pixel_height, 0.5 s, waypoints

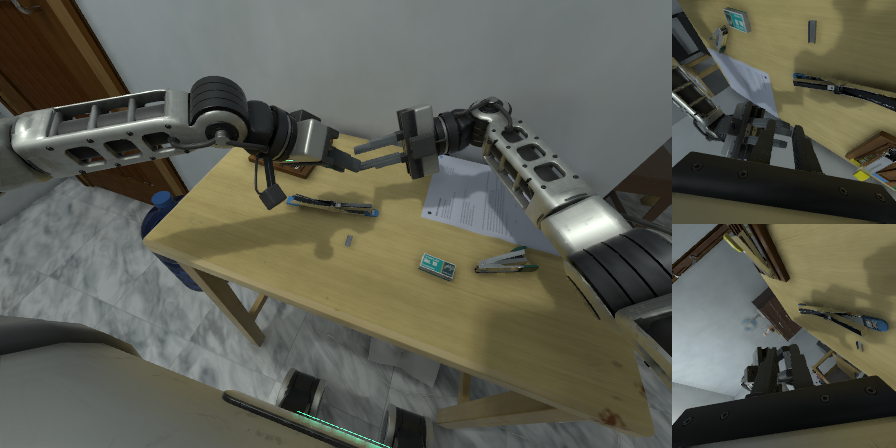R 47 310 386, -96 26 -10, 28 86 -43, 18. L 16 304 359, 72 62 31, -67 49 56, 24. Base. Head 18 52. Camera 419, 0 79 61, 100 0 0

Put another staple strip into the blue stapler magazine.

R358160109500499500500 L345164115500500500498 B500500500
